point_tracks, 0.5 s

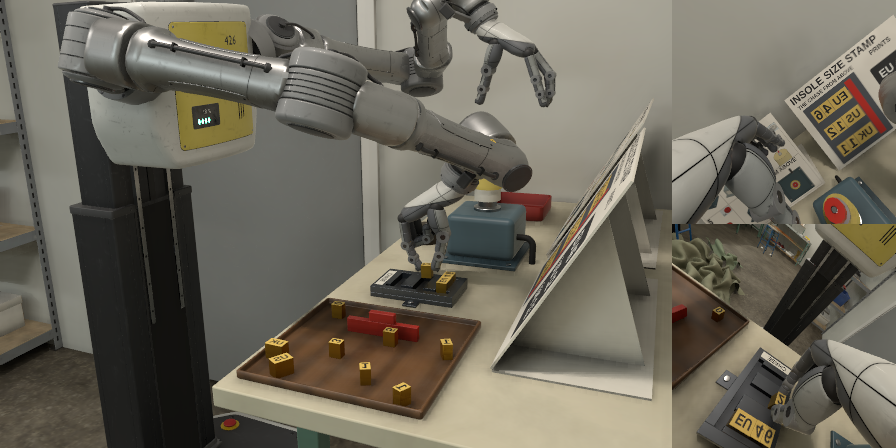R 156 67 1147, 11 96 24, -88 -1 47, 5, tips 16 35 134, 17 64 135, 7 48 68, -11 46 60. L 327 -234 1239, 4 96 28, -88 -10 46, 104, tips 9 10 133, 25 -112 135, 6 -113 135, -11 -113 131. Base. Camera 435, -4 -96 -28
0: (419.5, 194.2, 1.118)
1: (432.1, 262.0, 1.141)
2: (418.5, 261.4, 1.152)
3: (0.016, 0.035, 0.134)
4: (0.017, 0.064, 0.135)
5: (0.007, 0.048, 0.068)
6: (-0.011, 0.046, 0.060)
10: (512.4, 31.0, 1.206)
11: (477.6, 97.4, 1.267)
12: (543.9, 98.2, 1.210)
13: (0.009, 0.010, 0.133)
14: (0.025, -0.112, 0.135)
15: (0.006, -0.113, 0.135)
16: (-0.011, -0.113, 0.131)
base: (0.000, 0.000, 0.000)

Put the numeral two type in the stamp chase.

0: (421.8, 197.1, 1.119)
1: (430.2, 264.8, 1.146)
2: (419.1, 263.9, 1.155)
3: (0.018, 0.050, 0.130)
4: (0.020, 0.049, 0.130)
10: (512.3, 31.1, 1.205)
11: (477.6, 97.4, 1.267)
12: (544.0, 98.2, 1.210)
